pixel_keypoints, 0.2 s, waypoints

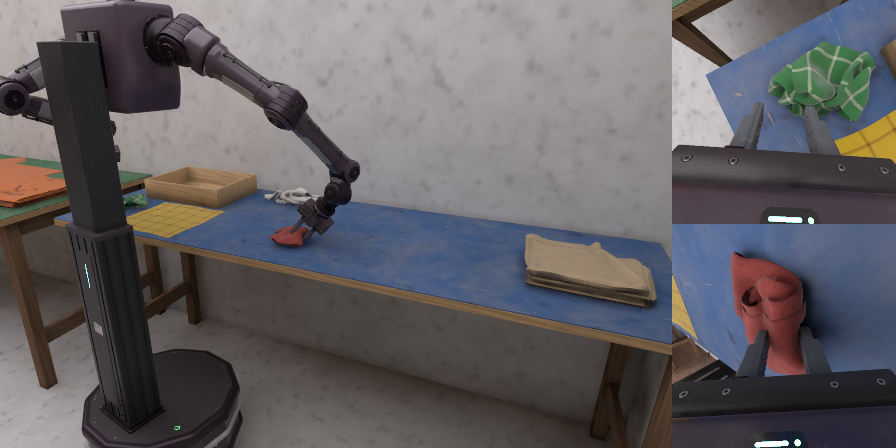R -122 35 1490, -61 61 50, 69 73 -5, 33. L -872 -184 1702, -33 71 62, 81 -12 57, 43. Base. Camera 576, 0 -94 -35

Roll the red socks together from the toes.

R484481501456507500465521501 L267386500276424500258426500 B500500500
